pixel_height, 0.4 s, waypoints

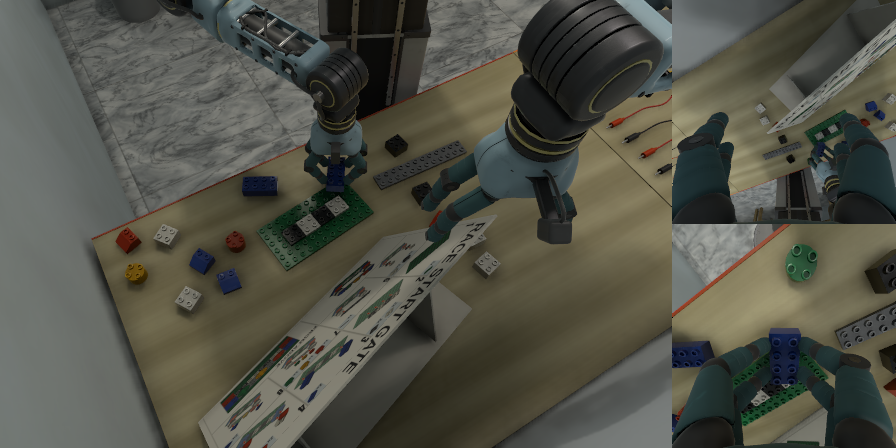R 3 743 516, 0 100 0, 100 0 -3, 25, tips 19 -20 130, 19 21 131, -19 21 131, -19 -20 130. L 170 462 264, 0 100 0, -100 0 -4, 112, tips 19 66 131, 19 -66 131, -19 -66 131, -19 66 131. Base. Camera 792, 0 88 48, 100 0 0

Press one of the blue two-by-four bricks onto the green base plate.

R349183048500434499486t500523489i500463478m500463478r500536479 L494214331
